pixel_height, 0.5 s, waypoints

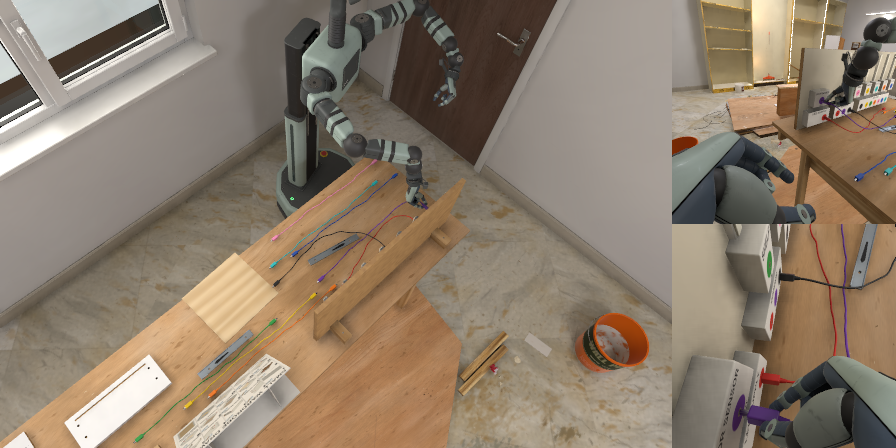R 444 1751 1055, 74 63 -21, -67 69 -29, 2, tips 11 29 105, 13 49 106, 5 38 53, -9 36 48. L 537 1670 1552, -67 62 -41, -52 0 85, 14, tips 13 -20 105, 13 -58 106, 5 -36 63, -8 -34 55. Base. Camera 1892, 4 88 48, 100 -5 0

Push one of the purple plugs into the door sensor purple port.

R423204141499503500499t502513496i502486495r500500500 L437101222500500500500t500500500i500500500m500500500r500500500 B500500500
